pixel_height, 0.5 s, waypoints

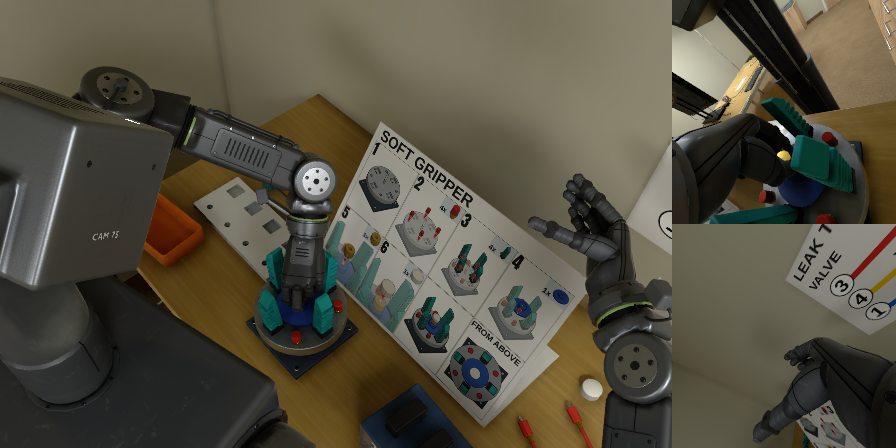R 252 554 473, -71 -17 68, 67 15 73, 81, tips 13 -10 103, 18 89 104, 3 90 105, -11 90 102, -24 88 86. L -61 887 564, -1 100 -1, 14 1 99, 10, tips 22 -30 103, 20 -50 104, 4 -54 105, -9 -35 47, -18 -35 43. Base. Camera 998, 0 78 62, 100 0 0

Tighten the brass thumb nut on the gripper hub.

R559202443 L298293111501430500528t488517501i500488501m501492500r500501507l501502506 B500500500
